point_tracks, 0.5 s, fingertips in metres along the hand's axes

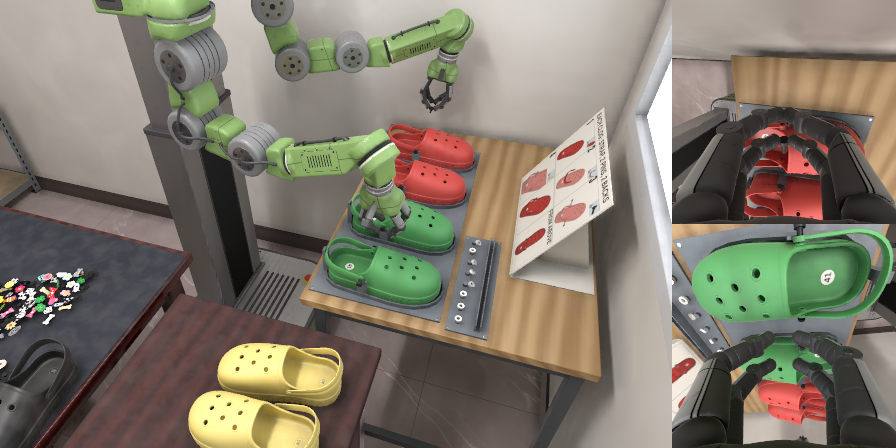R 116 3 1138, 17 55 82, -90 -25 35, 18, tips 18 -17 146, 18 17 146, -18 18 147, -18 -18 147. L 312 -389 1579, -13 69 71, 94 31 -14, 0, tips 18 6 146, 18 -7 146, -18 -12 147, -18 13 147. Base. Camera 898, -3 -75 -66
0: (380.2, 193.4, 1.040)
1: (393.0, 226.4, 1.131)
2: (377.5, 222.3, 1.145)
3 thumb: (0.018, -0.017, 0.146)
4 index: (0.018, 0.017, 0.146)
5 middle: (-0.018, 0.018, 0.147)
6 ring: (-0.018, -0.018, 0.147)
10: (442.8, 67.5, 1.493)
11: (435.2, 102.7, 1.577)
12: (429.2, 100.9, 1.580)
13 thumb: (0.018, 0.006, 0.146)
14 index: (0.018, -0.007, 0.146)
15 middle: (-0.018, -0.012, 0.147)
16 ring: (-0.018, 0.013, 0.147)
base: (0.000, 0.000, 0.000)

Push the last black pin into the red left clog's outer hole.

0: (380.2, 193.6, 1.039)
1: (393.0, 226.5, 1.131)
2: (377.5, 222.4, 1.145)
4 index: (0.018, 0.016, 0.146)
5 middle: (-0.018, 0.019, 0.147)
10: (442.5, 68.9, 1.499)
11: (435.2, 103.7, 1.583)
12: (429.2, 101.9, 1.586)
13 thumb: (0.018, 0.003, 0.145)
14 index: (0.018, -0.004, 0.144)
15 middle: (-0.018, -0.006, 0.145)
16 ring: (-0.018, 0.006, 0.144)
